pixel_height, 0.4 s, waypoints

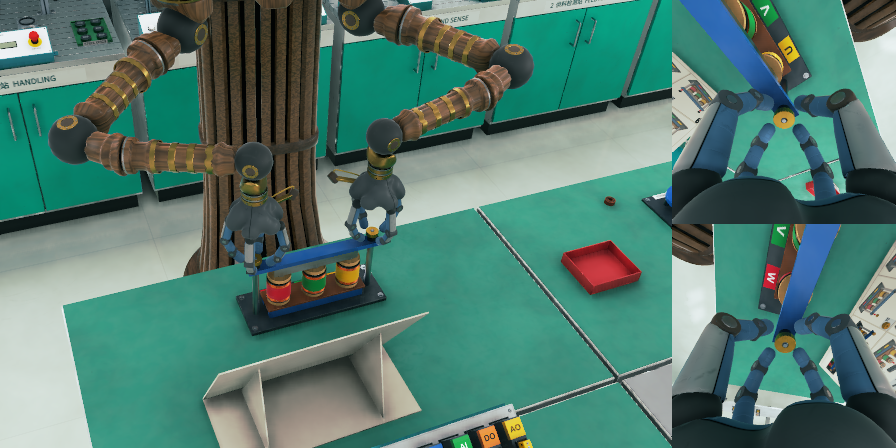R -118 1278 1346, 0 100 0, -11 0 -99, 48, tips 0 -34 179, 34 0 179, 0 34 179, -34 0 179. L 163 1279 1461, -1 100 0, -55 0 83, 47, tips 0 34 179, 34 0 179, 1 -33 179, -34 0 178. Base. Camera 1478, 4 65 76, 100 -6 0

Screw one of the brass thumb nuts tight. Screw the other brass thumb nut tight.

R255257199500411499499t500500500i500500500m501500500r501500500 L371230199501411500499t500500499i499500499m500500500r500500500 B501501500
